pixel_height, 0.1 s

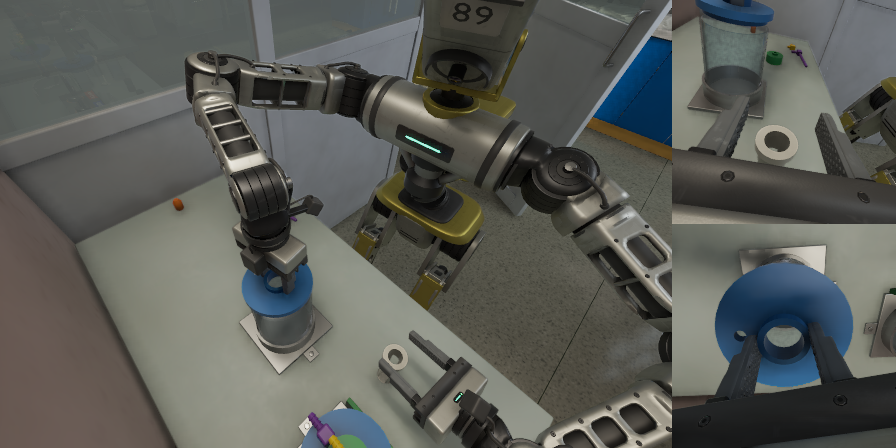R -86 481 288, 0 100 0, 80 0 -59, 46. L 132 533 179, -62 21 76, 78 0 63, 64. Base. Camera 684, 3 75 66, 100 -4 0

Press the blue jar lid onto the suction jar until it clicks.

R277280195500500500490 L400351151 B500500500
